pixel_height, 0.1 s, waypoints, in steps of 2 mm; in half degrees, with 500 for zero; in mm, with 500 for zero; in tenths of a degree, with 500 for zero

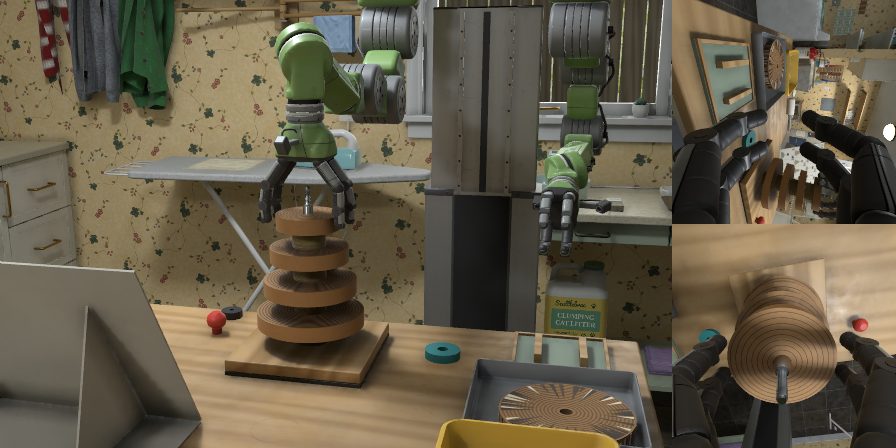R -51 292 1260, 0 100 0, -92 0 38, 109, tips 19 -63 147, 18 62 147, -18 62 147, -18 -65 147. L 377 362 1372, -31 28 -91, -9 -96 -27, 32, tips 18 24 146, 18 -24 146, -18 -24 147, -18 25 147. Base. Camera 1391, 0 24 97, 100 2 0

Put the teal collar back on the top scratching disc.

R308183575500500500503t500499500i500501499m500501500r500501499 L553235514500501500499t500499500i500500500m500500500r500500500 B500500500
